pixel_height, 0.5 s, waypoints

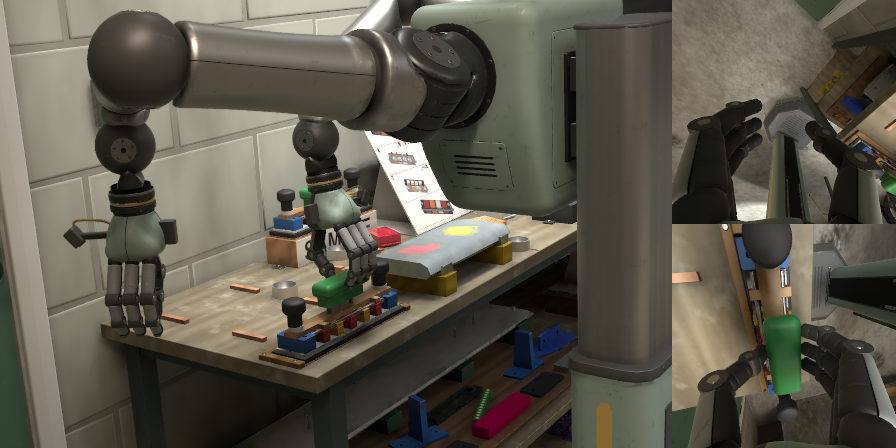R -18 485 1558, 14 98 -13, 78 -19 -60, 34, tips 0 -26 144, 23 26 146, 0 26 146, -23 26 146. L -283 428 1251, 1 100 2, 13 -2 99, 50, tips 0 34 145, 23 -33 147, 0 -34 147, -23 -33 147. Base. Camera 585, -2 25 97, 100 6 0

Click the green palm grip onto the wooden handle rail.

R342275097500500500485t500525491i500486496m500486497r500486497 L147314157500500500501t500500500i500499500m500500500r500500500 B500500500
